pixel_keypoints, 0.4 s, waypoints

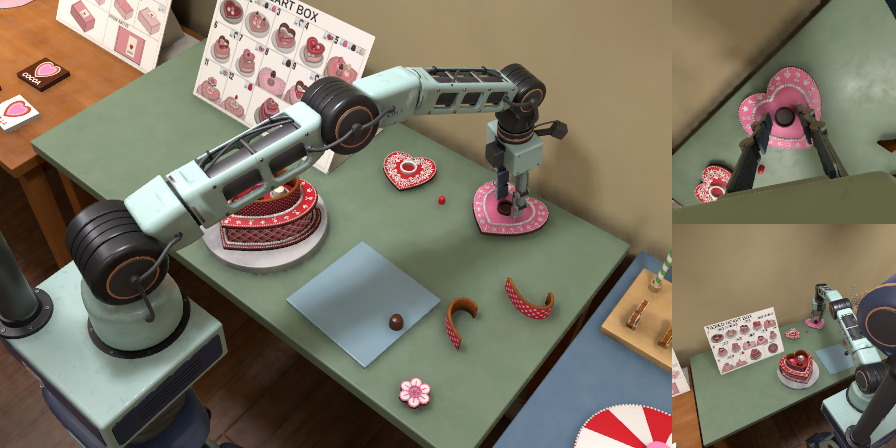R 341 -49 1431, 13 62 77, 40 68 -62, 45. Base. Camera 1074, -1 -67 -74

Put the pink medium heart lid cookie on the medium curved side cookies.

R674401503662448503680481503 B500500500
